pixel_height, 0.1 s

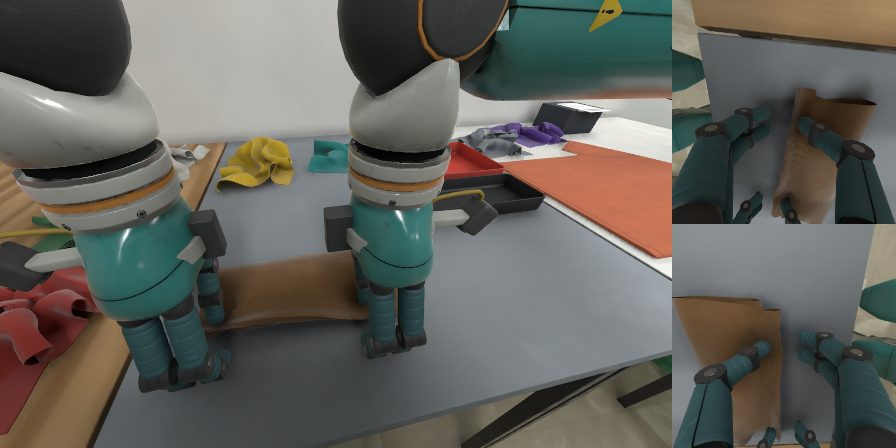R 38 226 140, 1 100 -1, 19 -1 -98, 30, tips 0 -24 146, 12 23 147, -12 23 146. L -120 223 116, 0 100 -1, -24 1 97, 30, tips 0 24 145, 12 -23 147, -12 -23 147. Base. Head -12 38. Camera 248, 0 61 79, 100 0 0

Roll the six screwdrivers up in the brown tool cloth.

R371312022500500500501t500500500i500500500m500500500 L208334026500500500501t500500500i500500499m500499500 B500500500
